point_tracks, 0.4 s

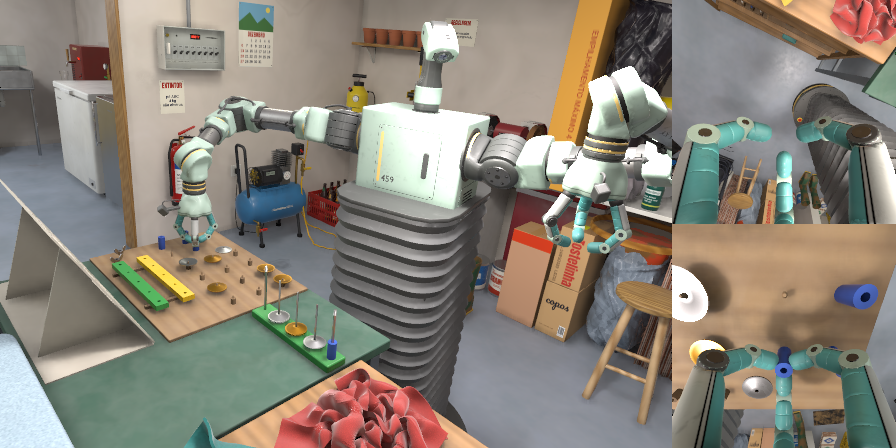R -386 54 1329, -8 93 36, -23 -37 90, 13, tips 0 -15 132, 13 7 132, -12 7 132. L 398 37 794, -7 93 36, -99 -3 -13, 31, tips 0 23 132, 20 -12 133, -20 -12 133. Base. Camera 1410, 8 -93 -36
0: (193.7, 201.5, 1.286)
1: (194.9, 245.0, 1.314)
2: (195.2, 240.1, 1.344)
3: (0.000, -0.015, 0.132)
4: (0.013, 0.007, 0.132)
5: (-0.012, 0.007, 0.132)
10: (595.9, 175.0, 0.751)
11: (562.2, 244.9, 0.791)
12: (590.6, 245.5, 0.798)
13: (0.000, 0.023, 0.132)
14: (0.020, -0.012, 0.133)
15: (-0.020, -0.012, 0.133)
base: (0.000, 0.000, 0.000)

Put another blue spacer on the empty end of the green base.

0: (194.9, 182.9, 1.257)
1: (196.1, 226.9, 1.291)
2: (196.3, 224.1, 1.309)
3: (0.000, -0.013, 0.130)
4: (0.009, 0.005, 0.129)
5: (-0.007, 0.004, 0.129)
10: (595.9, 174.9, 0.751)
11: (562.1, 244.8, 0.791)
12: (590.5, 245.4, 0.798)
